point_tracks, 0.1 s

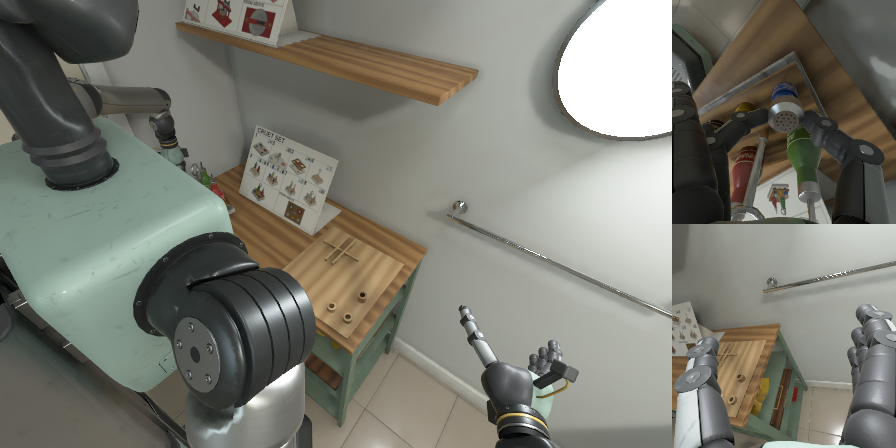R 294 193 540, 31 -47 83, 88 46 -7, 126, tips 0 -75 145, 23 74 147, 0 74 147, -23 74 147. L -607 -175 1222, -4 75 66, -8 -66 75, 29, tips 0 26 144, 23 -89 140, 0 -20 145, -23 -79 145. Base. Camera 851, 4 -73 -68
0: (515.7, 398.6, 0.441)
1: (465.7, 313.8, 0.546)
2: (543.5, 354.7, 0.535)
3: (0.000, -0.075, 0.145)
4: (0.023, 0.074, 0.147)
5: (0.000, 0.074, 0.147)
6: (-0.023, 0.074, 0.147)
10: (171.1, 150.9, 1.143)
11: (182.3, 175.1, 1.240)
12: (178.7, 182.0, 1.204)
13: (0.000, 0.026, 0.144)
14: (0.023, -0.089, 0.140)
15: (0.000, -0.020, 0.145)
16: (-0.023, -0.079, 0.145)
base: (0.000, 0.000, 0.000)

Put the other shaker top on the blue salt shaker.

0: (515.8, 398.6, 0.441)
1: (465.8, 313.7, 0.546)
2: (543.6, 354.6, 0.535)
10: (171.4, 151.1, 1.142)
11: (182.0, 176.3, 1.234)
12: (179.5, 181.1, 1.209)
13: (0.000, 0.004, 0.136)
15: (0.000, 0.010, 0.131)
